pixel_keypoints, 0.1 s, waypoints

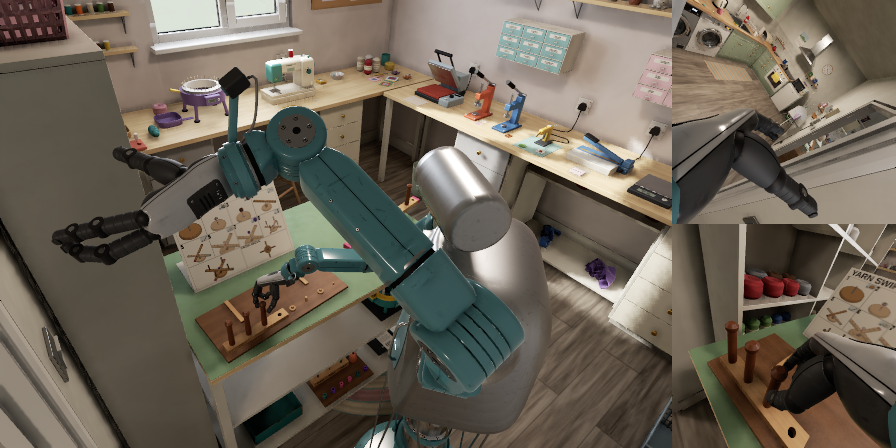R -230 263 1324, -22 95 25, -90 -29 33, 15, tips 15 26 124, 15 69 125, 7 43 74. L -255 -31 446, -98 -10 19, 19 -82 54, 96, tips 15 12 123, 21 -106 124, 4 -106 125. Base. Camera 1120, 3 -80 -60

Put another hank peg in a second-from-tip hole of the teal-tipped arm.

R434572501431625502424621500t500506500i500495500m500500499 L365470499 B500500500
